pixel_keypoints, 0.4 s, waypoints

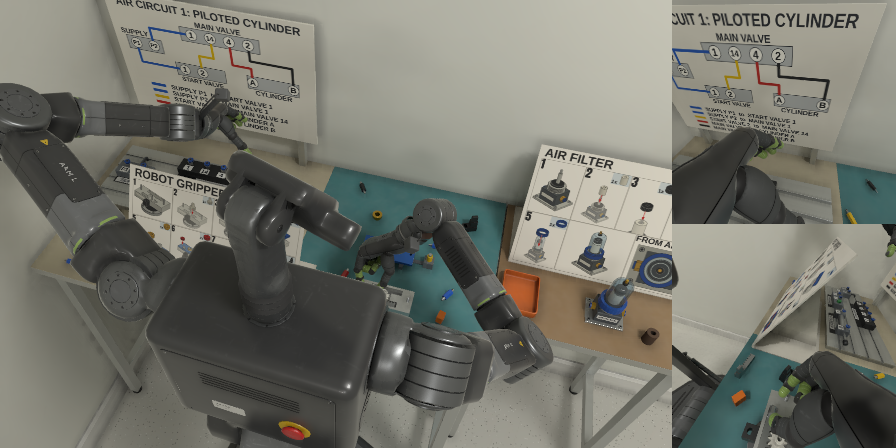R 77 133 1256, -11 88 46, -93 -26 27, 11, tips 15 28 124, 15 65 126, 7 43 74, -10 40 66, -22 39 60. L -213 -205 1318, 57 42 71, 22 75 -62, 96, tips 15 12 123, 21 -106 124, 4 -106 125, -13 -107 122, -28 -104 102. Base. Camera 1159, 0 -64 -77

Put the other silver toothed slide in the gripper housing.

R542512493542586493526579494t500500500i500500500m500500500r500500499l500500500 L370324500 B500500500
